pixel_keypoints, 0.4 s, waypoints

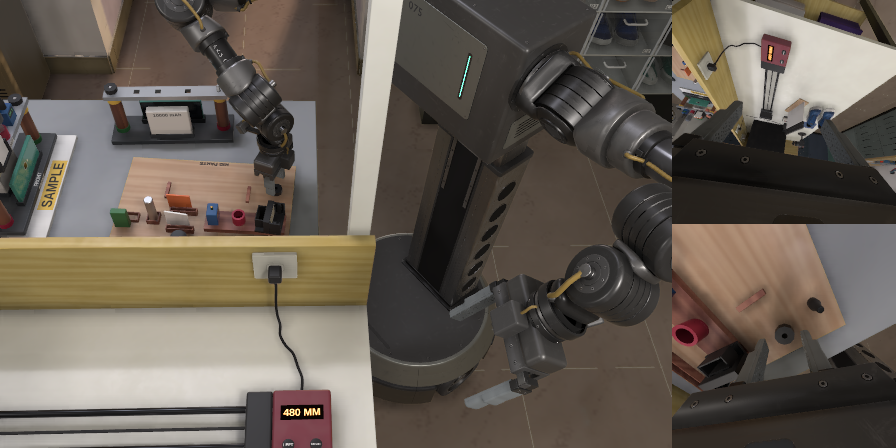R -142 -99 1516, -3 58 81, 36 -75 56, 46. L 169 167 822, -60 49 63, 5 81 -58, 110. Base. Camera 1226, 4 -58 -81

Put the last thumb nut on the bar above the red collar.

R438395514435455518443436509 L705637499640767500622625500 B500500500
